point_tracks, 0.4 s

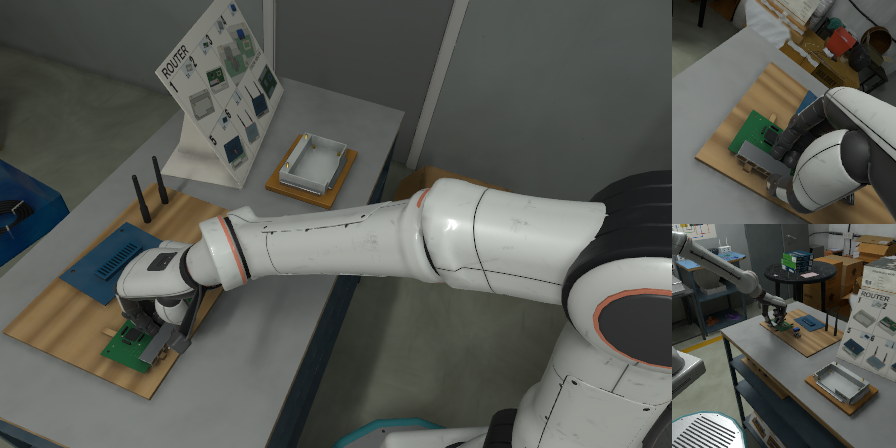R -279 168 733, -11 66 74, -93 -33 16, 17, tips 21 47 176, 33 84 178, 8 85 178, -14 58 82, -30 58 75. Camera 726, 11 -66 -74
0: (150.9, 284.5, 0.644)
1: (174.9, 329.4, 0.730)
2: (155.4, 321.1, 0.736)
3: (0.021, 0.047, 0.176)
4: (0.033, 0.084, 0.178)
5: (0.008, 0.085, 0.178)
6: (-0.014, 0.058, 0.082)
7: (-0.030, 0.058, 0.075)

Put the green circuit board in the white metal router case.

0: (154.2, 272.1, 0.630)
1: (174.4, 317.7, 0.718)
2: (162.4, 312.6, 0.721)
3: (0.023, 0.064, 0.171)
4: (0.032, 0.075, 0.175)
5: (0.008, 0.077, 0.174)
6: (-0.015, 0.060, 0.079)
7: (-0.031, 0.060, 0.072)
